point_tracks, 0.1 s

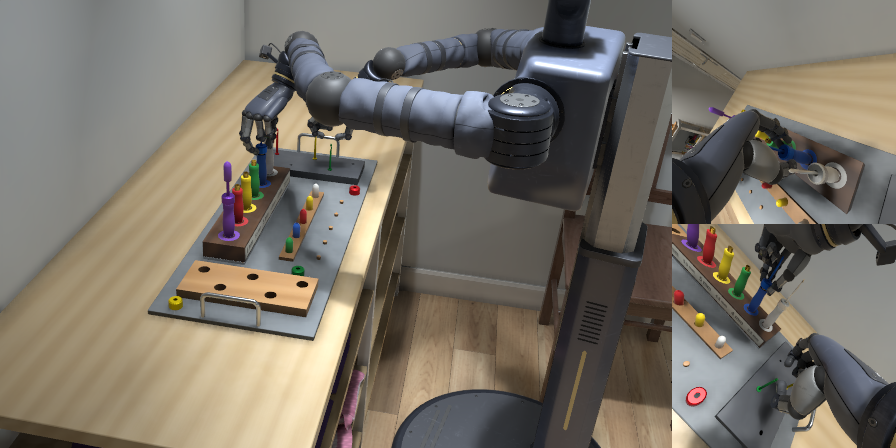R -16 -193 1848, -18 86 48, -98 -11 -17, 12, tips 18 27 106, 17 66 108, 7 43 74, -10 40 66, -21 40 59. L -161 -169 1716, -2 88 48, 73 -31 60, 25, tips 15 -27 125, 24 -67 126, 7 -67 125, -10 -41 63, -22 -40 56. Base. Camera 854, 5 -87 -50
0: (337.2, 90.5, 1.791)
1: (334.8, 140.2, 1.851)
2: (321.1, 138.5, 1.845)
3: (0.018, 0.027, 0.106)
4: (0.017, 0.066, 0.108)
5: (0.007, 0.043, 0.074)
6: (-0.010, 0.040, 0.066)
7: (-0.021, 0.040, 0.059)
10: (258.3, 90.7, 1.659)
11: (268.1, 141.6, 1.730)
12: (251.5, 146.9, 1.702)
13: (0.015, -0.027, 0.125)
14: (0.024, -0.067, 0.126)
15: (0.007, -0.067, 0.125)
16: (-0.010, -0.041, 0.063)
17: (-0.022, -0.040, 0.056)
base: (0.000, 0.000, 0.000)

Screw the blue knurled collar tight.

0: (337.4, 90.3, 1.790)
1: (335.1, 140.0, 1.851)
2: (321.2, 138.3, 1.845)
6: (-0.010, 0.041, 0.065)
7: (-0.021, 0.039, 0.059)
10: (258.9, 90.4, 1.656)
11: (266.3, 140.4, 1.731)
12: (254.9, 147.5, 1.696)
16: (-0.010, -0.041, 0.065)
17: (-0.022, -0.040, 0.057)
